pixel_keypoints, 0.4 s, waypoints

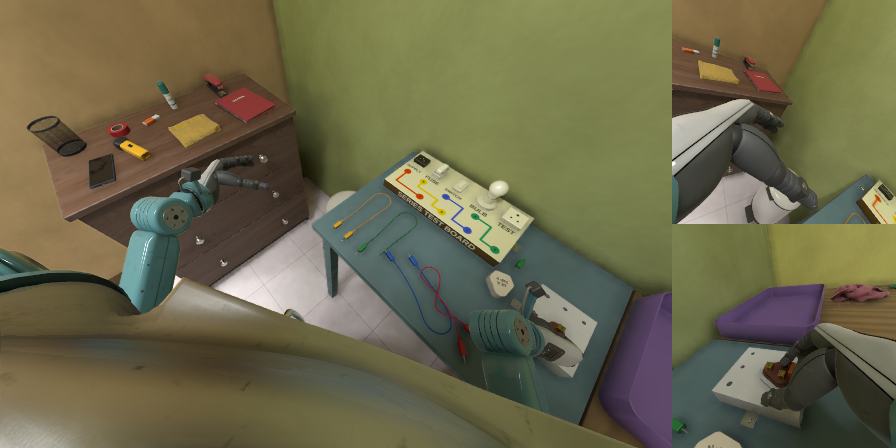R 461 223 489, 57 -6 82, 66 63 -41, 31, tips 15 14 125, 15 77 127, 6 44 73. L -198 -127 553, 81 -16 56, 51 67 -54, 96, tips 15 12 123, 21 -106 124, 4 -106 125. Base. Camera 617, 0 -54 -84

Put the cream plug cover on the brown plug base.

R663610681652576647676606639t500491499i500512499m500500500 L364425501 B500500500
